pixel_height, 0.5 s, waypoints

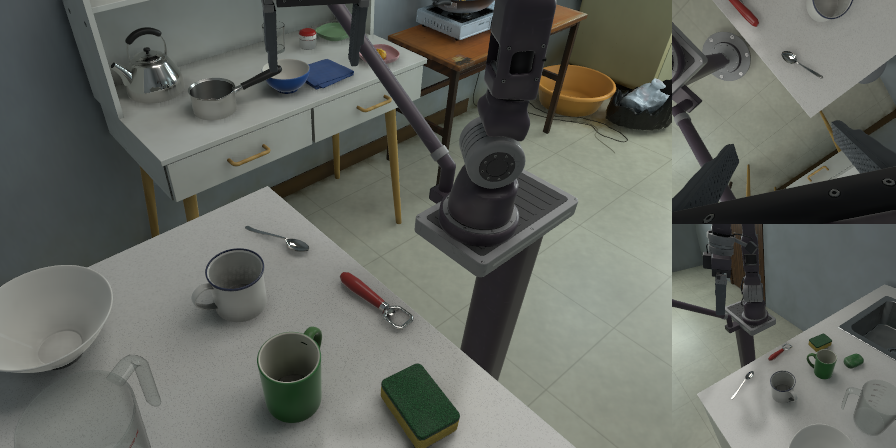R -37 345 779, -7 98 18, -98 -3 -21, 110. Camera 669, -1 65 76, 100 1 0

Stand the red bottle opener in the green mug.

R320090284494491494457
